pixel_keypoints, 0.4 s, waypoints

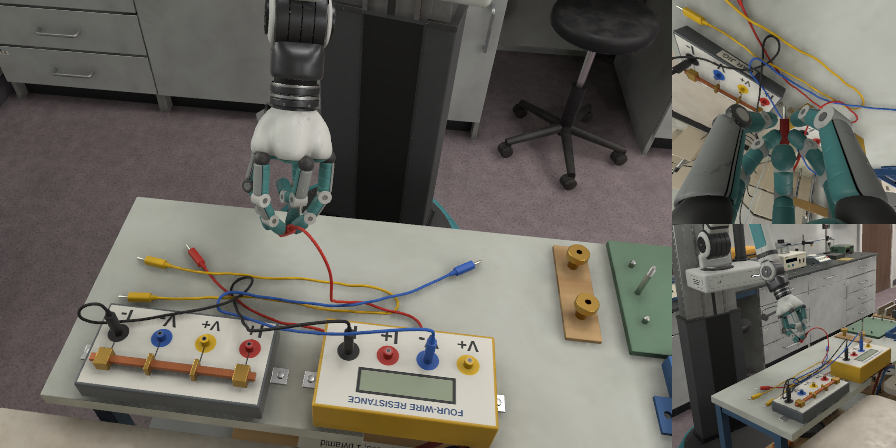R -63 0 780, -8 95 31, 88 21 -42, 23, tips 0 -26 146, 25 -9 147, 9 7 145, 12 -17 93, -8 -6 145. Base. Camera 739, 1 -66 -75

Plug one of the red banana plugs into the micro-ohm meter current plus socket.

R528406475517554427535556422t500500500i501500500m487489490r500500500l515509489 B500500500
